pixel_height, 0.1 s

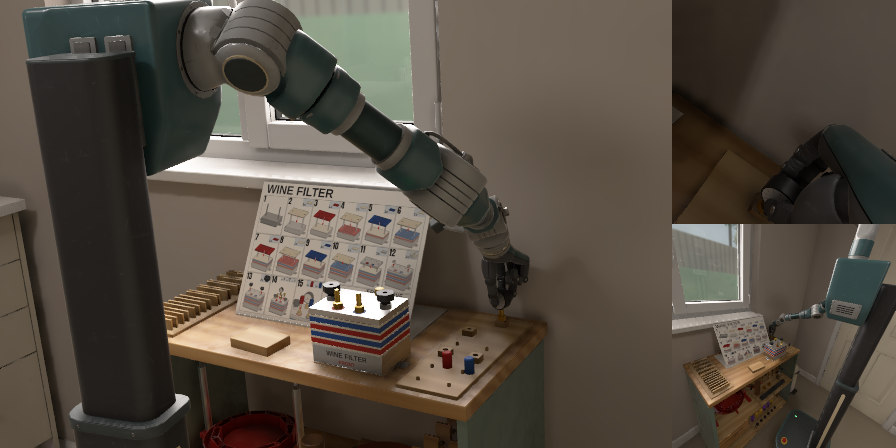R 275 636 1615, -1 100 1, 53 0 85, 10, tips 18 35 124, 18 62 126, 1 57 124, -10 40 61, -21 40 55. Base. Camera 701, -2 27 96, 100 7 0

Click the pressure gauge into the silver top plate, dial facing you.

R498297066500500500490t501538479i502474489m504486492r500500498l500500498 B500500500
